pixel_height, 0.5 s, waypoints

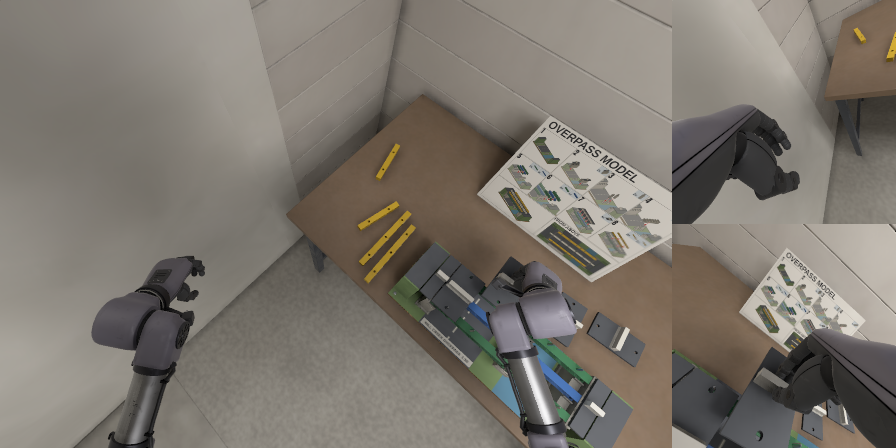R 436 754 138, 2 100 2, 68 -3 74, 6, tips 14 34 124, 21 56 126, 5 56 126, -12 42 56, -28 40 51. L -331 727 134, 0 100 -1, 0 -1 -100, 32, tips 15 -23 124, 23 -70 125, 5 -70 125, -11 -40 66, -27 -37 59. Base. Head 0 69. Camera 935, 0 93 36, 100 0 0

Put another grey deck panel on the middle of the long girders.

R493311167500499500494t503523491i499488496m500489495r500499500l500500500 L195282208500500500501t500501500i500500500r500500500l500499500 E499500
